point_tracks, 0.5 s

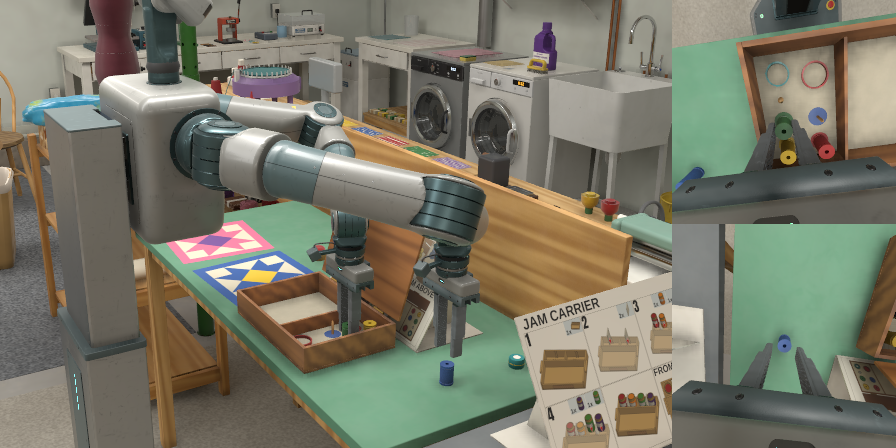R 232 252 1738, 1 94 34, -50 -29 82, 43. L 29 236 1888, 0 94 34, -51 -30 81, 29. Base. Camera 913, 0 -94 -34
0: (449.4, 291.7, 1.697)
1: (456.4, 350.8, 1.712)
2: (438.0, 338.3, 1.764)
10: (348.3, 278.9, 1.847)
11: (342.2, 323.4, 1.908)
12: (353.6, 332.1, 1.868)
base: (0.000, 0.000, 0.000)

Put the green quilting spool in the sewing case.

0: (449.3, 291.5, 1.698)
1: (456.3, 350.7, 1.712)
2: (437.9, 338.3, 1.764)
10: (348.2, 282.8, 1.851)
11: (343.0, 327.7, 1.909)
12: (352.9, 335.3, 1.874)
